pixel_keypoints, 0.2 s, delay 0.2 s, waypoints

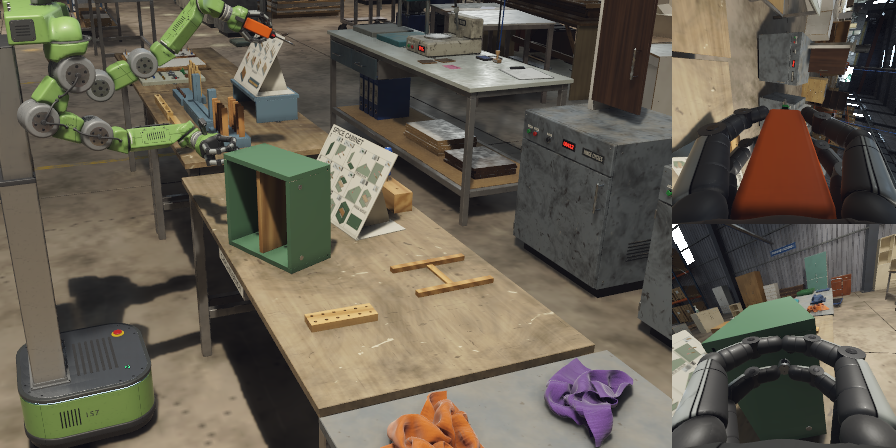R -330 -215 2354, 67 33 -67, -74 43 -53, 0, tips 18 -8 130, 18 5 130, -18 12 131, -18 -12 131. L -266 -718 2831, 82 29 49, 41 -90 -16, 34, tips 19 26 146, 18 -24 146, -18 -25 146, -18 26 146. Base. Camera 988, 0 -92 -39

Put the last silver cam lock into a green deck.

R369387496396395498388399494t500502499i500498499m500496499r500504498 L400192500430204500426219500t500469486i503543477m502543477r502456475 B500500500
